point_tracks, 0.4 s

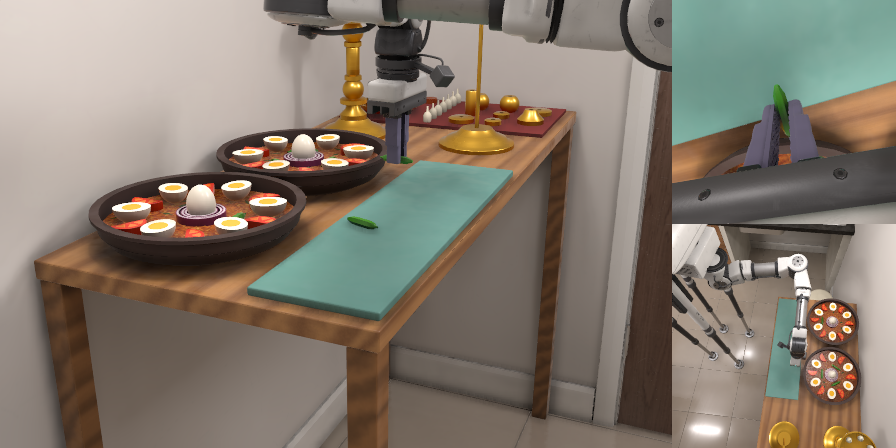R 95 -110 1263, 1 94 35, -51 30 -80, 11. Base. Camera 411, -2 -94 -35
0: (397.2, 76.7, 1.221)
1: (400.2, 150.9, 1.275)
2: (391.2, 155.5, 1.250)
base: (0.000, 0.000, 0.000)

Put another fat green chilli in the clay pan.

0: (334.0, 66.2, 1.185)
1: (338.0, 143.1, 1.239)
2: (331.2, 147.7, 1.214)
